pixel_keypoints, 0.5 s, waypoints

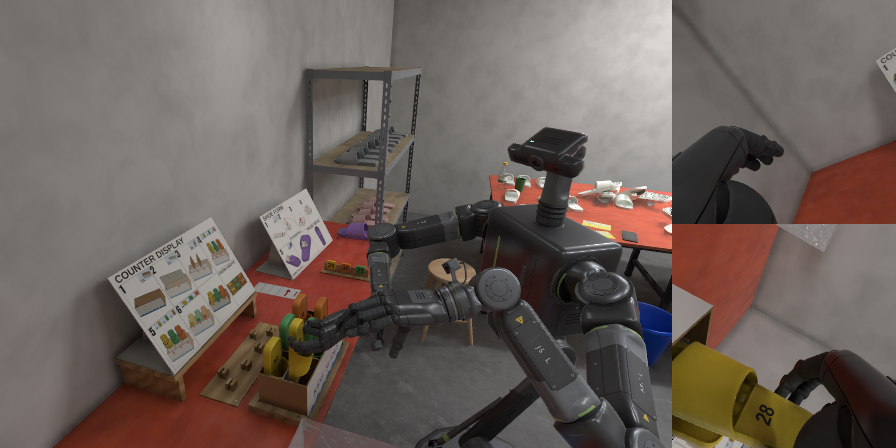R -94 279 959, -93 5 37, -32 36 -88, 42, tips 16 19 124, 24 76 125, 7 76 125, -10 38 59, -22 42 51. L 56 197 659, -58 76 28, 81 51 30, 96, tips 15 12 123, 21 -106 124, 4 -106 125, -13 -107 122, -28 -104 102. Base. Camera 867, 2 -92 -40

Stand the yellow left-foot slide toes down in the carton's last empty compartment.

R505702531466687522459705537t502528493i499486497m499488497r500500500l500500500 L575594500557689500505647500 B500500500
